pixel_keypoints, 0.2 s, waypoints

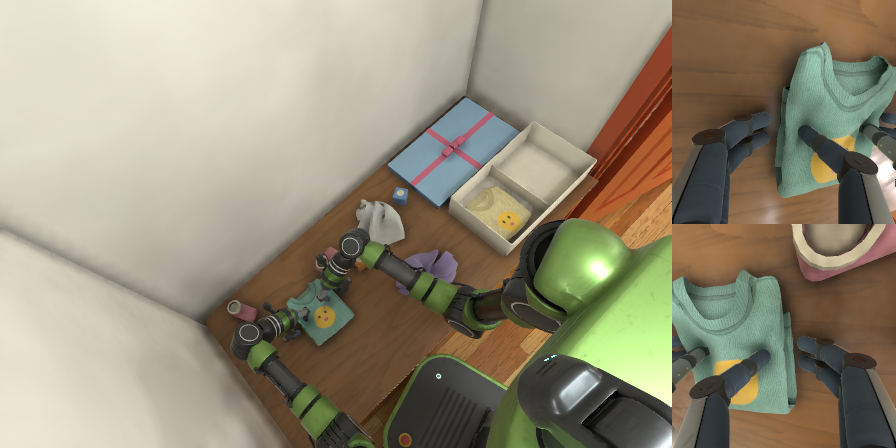R -8 217 1279, -3 57 82, 75 -53 40, 29, tips 0 -24 145, 12 23 147, -12 23 146. L -110 307 1253, 32 26 91, 68 -73 -3, 30, tips 0 24 146, 12 -23 147, -12 -23 147. Base. Camera 1257, -15 -43 -89

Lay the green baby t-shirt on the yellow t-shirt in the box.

R497576503t500500500i500500500m500500500 L447645503471638503458659503t500500500i500500500m500500500 B500500500
